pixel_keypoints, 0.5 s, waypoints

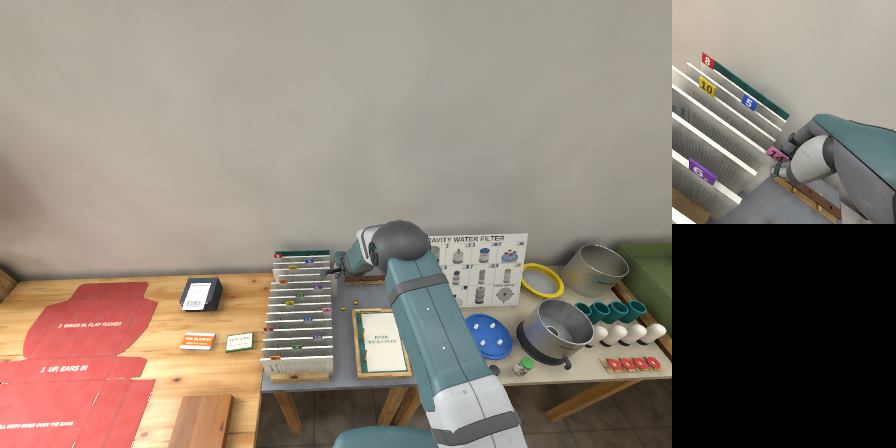R 3 181 1065, -16 71 69, -4 -70 71, 0, tips 15 41 125, 21 56 126, 4 52 124. Base. Camera 1028, 0 -72 -70

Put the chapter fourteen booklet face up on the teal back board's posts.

R510542501504579498504568505t500494499i500506499m500506500 B500500500
